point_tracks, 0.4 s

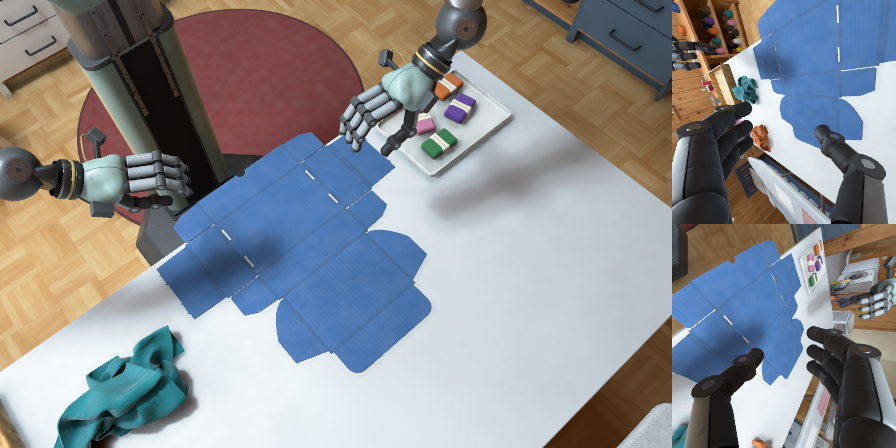R -275 -56 951, 77 6 63, 58 -48 -66, 49, tips 0 -33 145, 23 34 147, 0 34 147, -23 34 147. L 59 -140 968, -56 71 43, 70 14 70, 72, tips 0 46 145, 23 -44 147, 0 -44 147, -23 -44 147. Base. Camera 1841, -4 -48 -88
0: (95.4, 181.8, 0.875)
1: (162.2, 200.0, 0.974)
2: (178.4, 178.6, 0.928)
3: (0.000, -0.033, 0.145)
4: (0.023, 0.034, 0.147)
5: (0.000, 0.034, 0.147)
6: (-0.023, 0.034, 0.147)
10: (414.0, 83.2, 0.916)
11: (387.3, 146.9, 1.000)
12: (351.5, 133.9, 0.935)
13: (0.000, 0.046, 0.145)
14: (0.023, -0.044, 0.147)
15: (0.000, -0.044, 0.147)
16: (-0.023, -0.044, 0.147)
base: (0.000, 0.000, 0.000)

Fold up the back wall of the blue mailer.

0: (135.4, 172.7, 0.987)
1: (198.9, 187.5, 1.071)
2: (209.0, 171.3, 1.017)
3: (0.000, -0.032, 0.145)
4: (0.023, 0.032, 0.147)
5: (0.000, 0.032, 0.147)
6: (-0.023, 0.032, 0.147)
10: (453.6, 114.9, 0.994)
11: (421.6, 174.6, 1.068)
12: (389.5, 153.6, 0.998)
13: (0.000, 0.051, 0.145)
14: (0.023, -0.049, 0.147)
15: (0.000, -0.049, 0.147)
16: (-0.023, -0.049, 0.147)
